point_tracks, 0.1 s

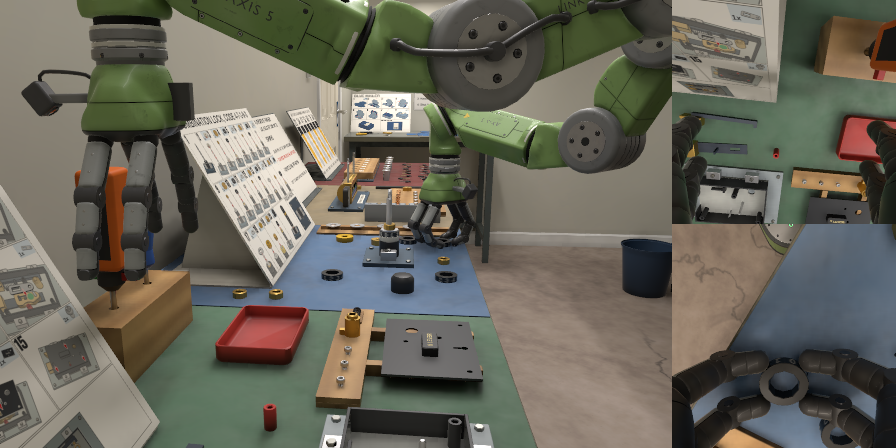R 211 44 1158, 1 97 23, -88 11 -46, 20, tips 19 -18 131, 18 19 131, -18 19 131, -18 -19 131. L -168 13 513, 1 97 23, 4 -23 97, 126, tips 18 74 147, 18 -74 147, -18 -74 147, -18 74 147. Base. Camera 306, -1 -97 -23
0: (442.8, 185.8, 1.131)
1: (448.7, 243.8, 1.167)
2: (432.6, 246.5, 1.149)
3: (0.019, -0.018, 0.131)
4: (0.018, 0.019, 0.131)
5: (-0.018, 0.019, 0.131)
6: (-0.018, -0.019, 0.131)
10: (133.2, 99.2, 0.486)
11: (170.9, 219.4, 0.584)
12: (110.8, 261.8, 0.442)
13: (0.018, 0.074, 0.147)
14: (0.018, -0.074, 0.147)
15: (-0.018, -0.074, 0.147)
16: (-0.018, 0.074, 0.147)
base: (0.000, 0.000, 0.000)

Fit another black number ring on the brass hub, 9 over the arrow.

0: (442.8, 185.8, 1.131)
1: (447.5, 244.0, 1.166)
2: (433.8, 246.3, 1.150)
3: (0.019, -0.016, 0.131)
4: (0.018, 0.014, 0.131)
5: (-0.018, 0.014, 0.131)
6: (-0.018, -0.014, 0.131)
10: (133.2, 99.2, 0.486)
11: (170.9, 219.3, 0.585)
12: (110.9, 261.7, 0.443)
